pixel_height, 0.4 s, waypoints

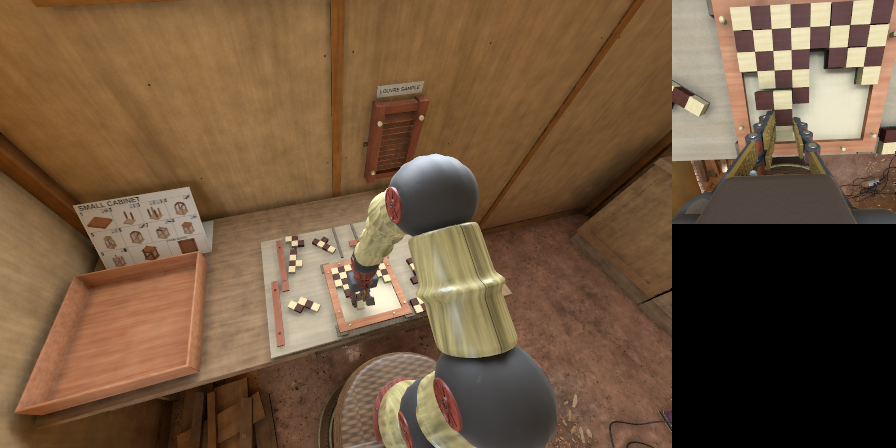R 87 895 378, 0 100 0, 97 0 25, 26. Base. Camera 969, 0 77 63, 100 0 0

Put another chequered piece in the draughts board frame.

R359298072500499500491 B500499500
